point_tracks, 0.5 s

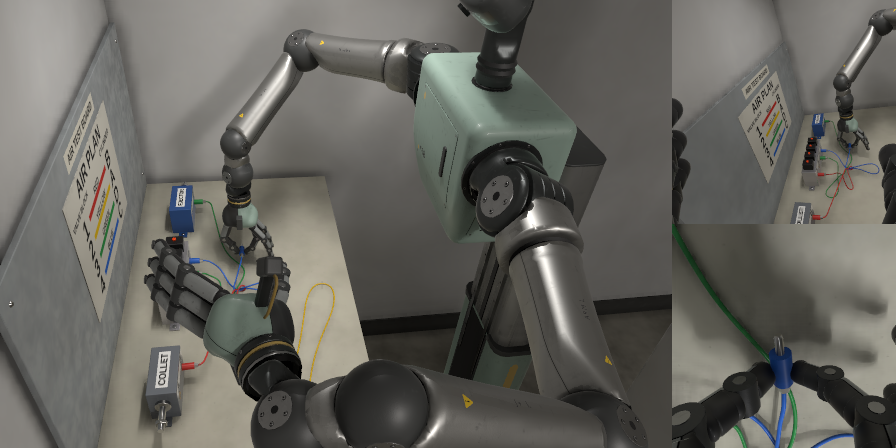R -254 68 1504, -5 84 55, 99 -3 12, 8, tips 0 -15 144, 23 78 145, 0 11 146, -23 78 145. L -132 53 647, -42 -51 75, 85 7 53, 126, tips 0 76 145, 23 -74 147, 0 -74 147, -23 -74 147. Base. Camera 1939, 5 -78 -63
0: (239.0, 210.4, 1.438)
1: (235.8, 248.2, 1.502)
2: (246.4, 247.9, 1.505)
3: (0.000, -0.015, 0.144)
4: (0.023, 0.078, 0.145)
5: (0.000, 0.011, 0.146)
6: (-0.023, 0.078, 0.145)
10: (253.6, 336.8, 0.557)
11: (277.9, 270.0, 0.685)
12: (157.6, 266.8, 0.609)
13: (0.000, 0.076, 0.145)
14: (0.023, -0.074, 0.147)
15: (0.000, -0.074, 0.147)
16: (-0.023, -0.074, 0.147)
base: (0.000, 0.000, 0.000)

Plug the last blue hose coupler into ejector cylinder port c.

0: (238.9, 207.3, 1.449)
1: (237.4, 244.9, 1.513)
2: (244.8, 244.6, 1.516)
3: (0.000, -0.001, 0.138)
4: (0.023, 0.077, 0.145)
5: (0.000, -0.011, 0.135)
6: (-0.023, 0.077, 0.145)
10: (253.6, 336.8, 0.557)
11: (277.8, 270.2, 0.686)
12: (157.6, 266.9, 0.609)
